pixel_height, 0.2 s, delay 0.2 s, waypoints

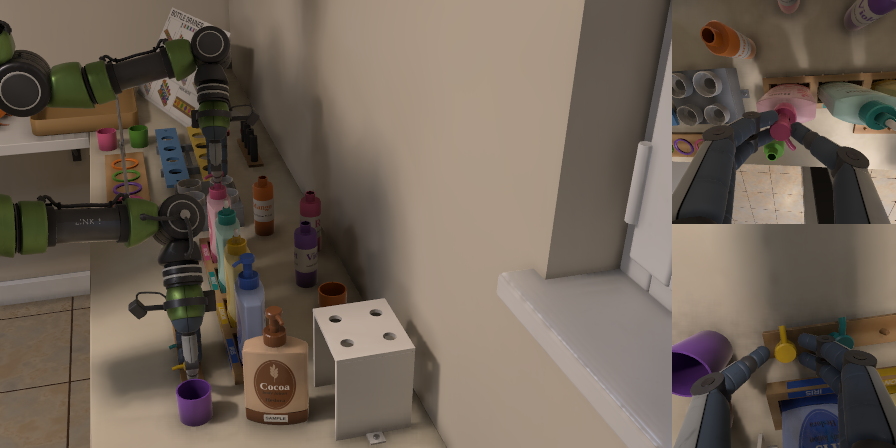R -230 780 1041, -1 100 4, -23 -4 97, 31, tips 0 -24 145, 12 24 147, -12 23 147. L -229 617 1434, -2 100 10, 12 10 -99, 13, tips 0 14 143, 12 -15 146, -12 -17 146. Base. Camera 812, 0 45 89, 100 0 0

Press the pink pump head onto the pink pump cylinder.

R190363031499499500484t500509500i500491500m500491500 L217173193500500500508t500504501i500495500m500495500 B500500500
